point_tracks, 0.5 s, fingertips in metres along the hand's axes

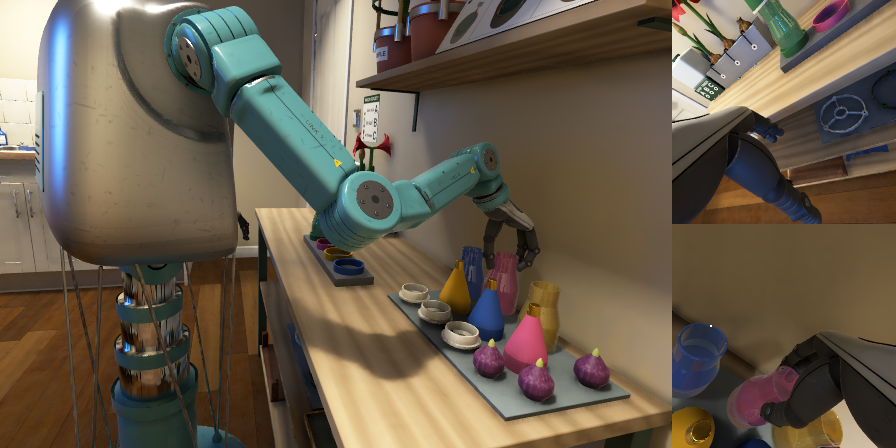R 340 78 764, -5 97 24, 99 1 16, 41, tips 15 18 124, 21 73 125, 4 74 125. L -339 48 1207, -5 97 24, -77 11 -63, 96, tips 15 12 123, 21 -106 124, 4 -106 125. Base. Camera 368, 5 -97 -24
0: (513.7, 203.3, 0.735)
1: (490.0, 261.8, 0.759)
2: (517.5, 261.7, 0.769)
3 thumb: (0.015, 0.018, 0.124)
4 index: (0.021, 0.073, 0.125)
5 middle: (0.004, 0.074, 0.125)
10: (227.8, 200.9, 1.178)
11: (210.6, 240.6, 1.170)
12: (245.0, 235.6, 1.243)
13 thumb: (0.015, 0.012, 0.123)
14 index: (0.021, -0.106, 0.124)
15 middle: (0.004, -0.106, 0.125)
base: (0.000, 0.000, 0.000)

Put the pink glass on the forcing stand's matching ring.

0: (501.7, 149.6, 0.705)
1: (481.1, 212.4, 0.729)
2: (502.5, 212.7, 0.738)
3 thumb: (0.017, 0.038, 0.120)
4 index: (0.020, 0.060, 0.123)
5 middle: (0.004, 0.066, 0.123)
10: (227.7, 200.9, 1.178)
11: (210.5, 240.6, 1.170)
12: (245.0, 235.6, 1.243)
